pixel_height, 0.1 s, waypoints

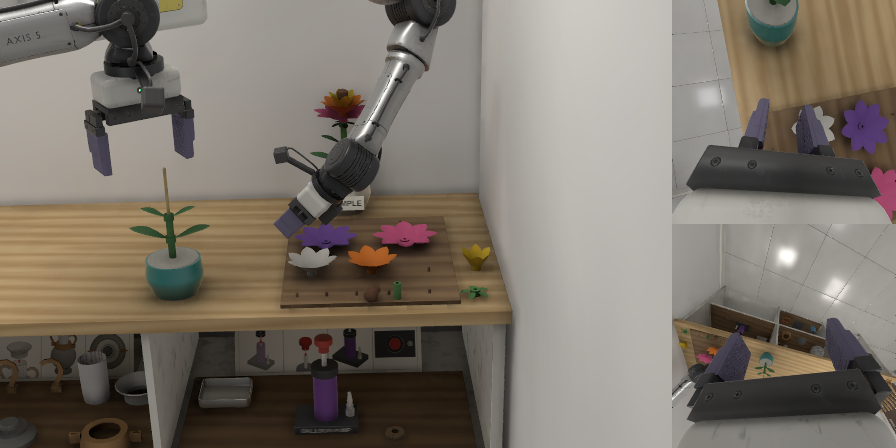R -248 434 1264, 0 100 0, -86 0 -52, 94. L -110 777 1852, -67 70 24, 34 0 94, 36. Base. Camera 927, -1 39 92, 100 3 0

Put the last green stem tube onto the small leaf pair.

R143153492 L317231133500512500500 B500500500
